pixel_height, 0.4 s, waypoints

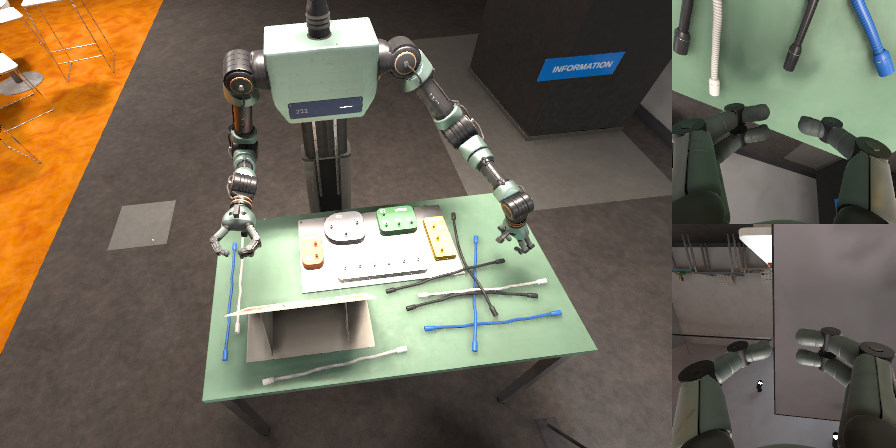R -297 783 521, 2 9 -100, 100 7 3, 23, tips 0 -21 129, 12 19 131, -12 19 131. L 592 1091 752, 30 95 5, -50 10 86, 27, tips 0 23 130, 12 -22 131, -12 -22 131. Base. Camera 1188, -3 78 62, 100 4 0

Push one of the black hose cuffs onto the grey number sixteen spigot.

R233255405500500500501t500500500i500500500m500500500 L499254051504526492500t500500501i500500500m500500500 B500500500
